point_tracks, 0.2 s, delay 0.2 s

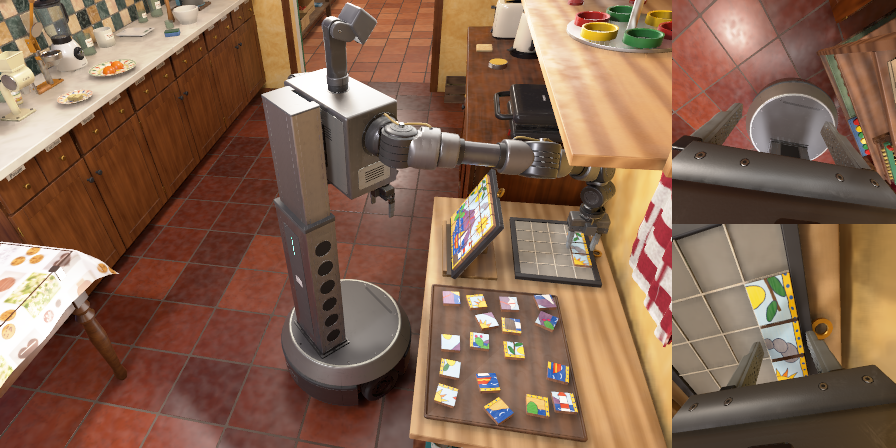R 797 69 1531, 8 78 62, 97 8 -22, 60. L 192 -69 1955, 7 78 63, 55 49 -68, 110. Base. Camera 1826, -7 -78 -63
0: (589.2, 215.2, 1.456)
1: (566.3, 243.1, 1.540)
2: (593.0, 245.3, 1.522)
10: (380.8, 182.5, 1.880)
11: (390.8, 213.9, 1.911)
12: (371.7, 199.2, 1.999)
base: (0.000, 0.000, 0.000)

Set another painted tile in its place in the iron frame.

0: (590.0, 219.9, 1.387)
1: (565.1, 248.6, 1.472)
2: (594.2, 251.6, 1.453)
10: (380.7, 182.4, 1.880)
11: (390.8, 213.9, 1.911)
12: (371.7, 199.2, 1.999)
